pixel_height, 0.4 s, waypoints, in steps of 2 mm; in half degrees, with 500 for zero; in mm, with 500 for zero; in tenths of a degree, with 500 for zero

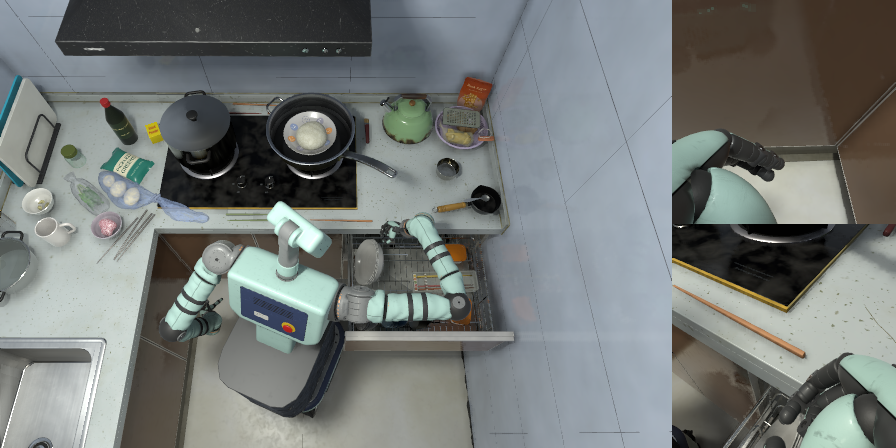R 176 1542 658, -52 75 -41, -18 38 91, 6, tips 15 26 90, 15 53 92, 5 37 62. L -537 1959 528, 23 61 76, 83 -54 18, 81, tips 13 10 103, 18 -89 104, 3 -89 105. Base. Camera 2390, 0 91 42, 100 0 0

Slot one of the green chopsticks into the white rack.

R348223449505500505499t500500500i500500500m500500500 L212302215500500500500 B500500500
